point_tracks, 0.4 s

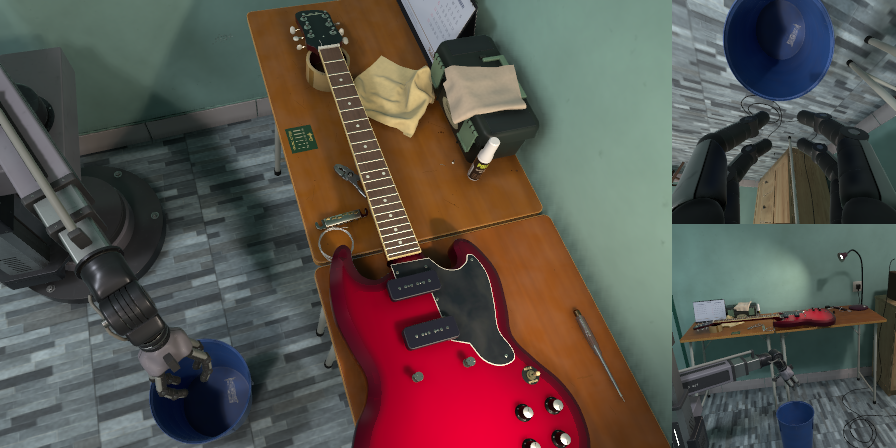R -298 313 960, 20 70 69, 78 -54 33, 30, tips 18 -23 147, 18 23 147, -18 23 147, -18 -23 147. Camera 1479, 7 -44 -89
0: (161.8, 346.1, 0.877)
1: (177.5, 384.8, 0.952)
2: (199.0, 369.0, 0.968)
3: (0.018, -0.023, 0.147)
4: (0.018, 0.023, 0.147)
5: (-0.018, 0.023, 0.147)
6: (-0.018, -0.023, 0.147)

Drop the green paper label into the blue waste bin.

0: (154.6, 340.0, 0.836)
1: (171.8, 381.4, 0.909)
2: (194.4, 364.8, 0.926)
3: (0.018, -0.024, 0.147)
